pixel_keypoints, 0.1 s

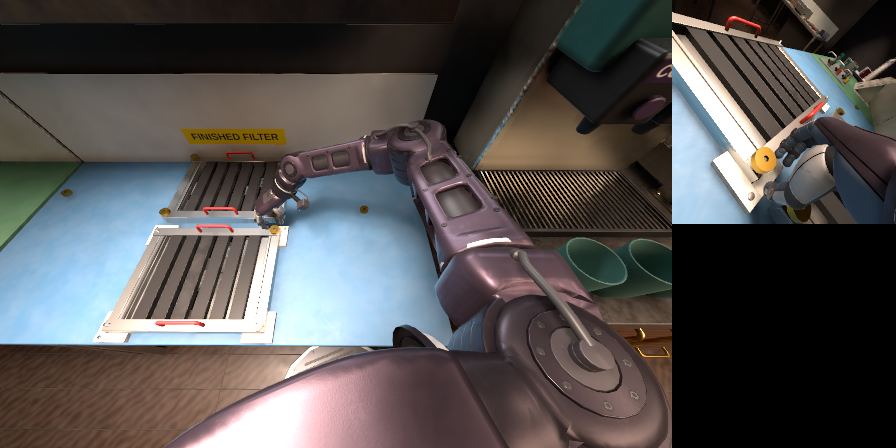R -178 -3 639, 0 56 83, -97 21 -14, 27, tips 13 20 105, 20 60 105, 5 59 105, -8 34 55, -18 33 50. Base. Head -20 56. Camera 573, 0 -56 -83

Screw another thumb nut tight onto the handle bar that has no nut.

R419467473438505477425509479t500500500i500497500m500498500r500500500l500500500 B500500500 E501500
